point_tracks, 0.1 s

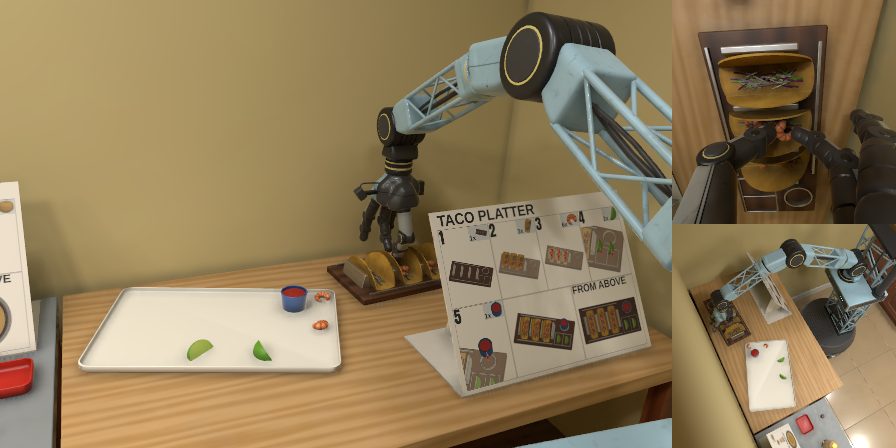R 129 52 1339, -3 93 36, -36 -34 87, 18, tips 0 -22 175, 30 95 177, 0 19 177, -30 94 176. Camera 1461, 4 -93 -37
0: (395.4, 195.8, 1.296)
1: (395.6, 249.1, 1.323)
2: (388.2, 242.8, 1.356)
3: (0.000, -0.022, 0.175)
4: (0.030, 0.095, 0.177)
5: (0.000, 0.019, 0.177)
6: (-0.030, 0.094, 0.176)

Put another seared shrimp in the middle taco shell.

0: (395.1, 201.6, 1.301)
1: (393.8, 253.4, 1.334)
2: (389.2, 249.5, 1.354)
3: (0.000, -0.018, 0.174)
4: (0.030, 0.095, 0.176)
5: (0.000, 0.010, 0.174)
